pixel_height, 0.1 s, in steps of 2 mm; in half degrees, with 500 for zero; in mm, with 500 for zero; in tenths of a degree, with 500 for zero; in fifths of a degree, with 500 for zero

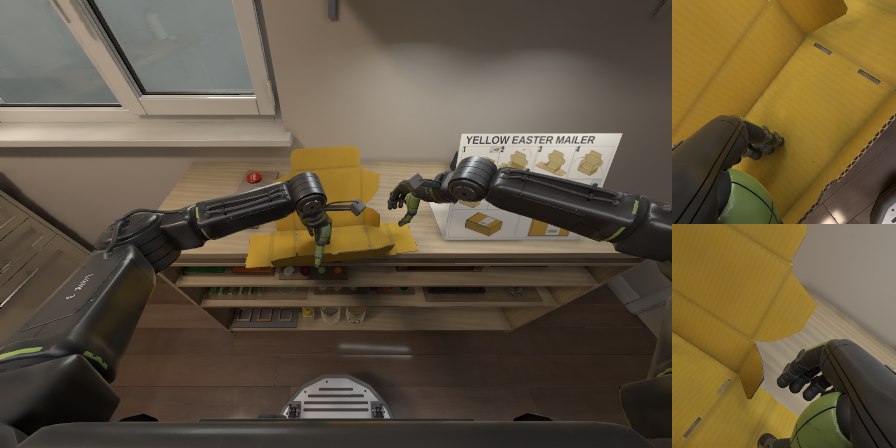R 167 440 422, -22 97 -4, -23 -1 97, 49, tips 16 18 124, 21 81 126, 4 83 125, -13 83 122, -27 84 109. L -38 511 352, -5 92 -39, -14 -40 -91, 96, tips 15 11 123, 21 -104 125, 4 -104 125, -12 -105 122, -28 -102 103. Base. Head 0 49. Camera 1400, 0 75 66, 100 0 0

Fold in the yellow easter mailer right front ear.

R397211474494506483506t500494500i500501500m500499500r500500500l500500500 L321253440495500500500t500500501i500498499m501504502r500500500l500499499 B500500500
